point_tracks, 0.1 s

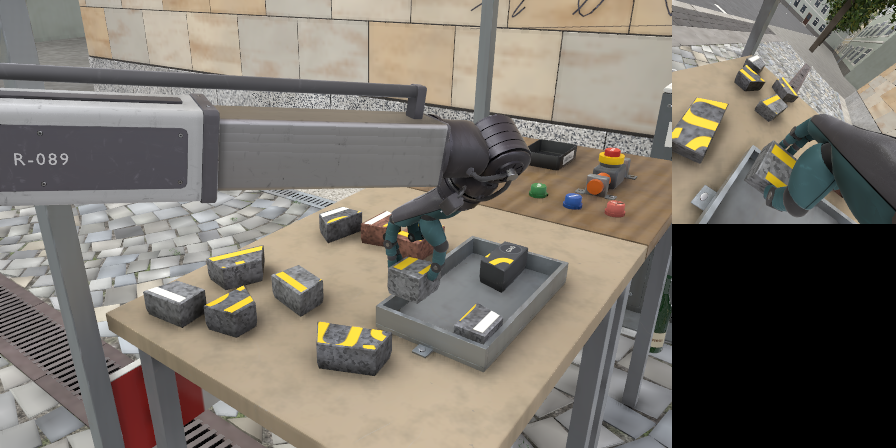R 117 63 903, 2 91 41, -77 -25 59, 50, tips 15 15 122, 24 79 123, 6 79 123, -8 28 65, -17 31 57. Base. Camera 533, -2 -91 -41
0: (414.8, 191.1, 0.853)
1: (431.8, 271.4, 0.882)
2: (393.1, 258.2, 0.923)
3: (0.015, 0.015, 0.122)
4: (0.024, 0.079, 0.123)
5: (0.006, 0.079, 0.123)
6: (-0.008, 0.028, 0.065)
7: (-0.017, 0.031, 0.057)
base: (0.000, 0.000, 0.000)

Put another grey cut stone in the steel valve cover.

0: (415.1, 192.2, 0.853)
1: (427.9, 271.1, 0.885)
2: (397.1, 260.6, 0.918)
3: (0.017, 0.046, 0.112)
4: (0.023, 0.062, 0.120)
5: (0.006, 0.060, 0.118)
6: (-0.008, 0.028, 0.063)
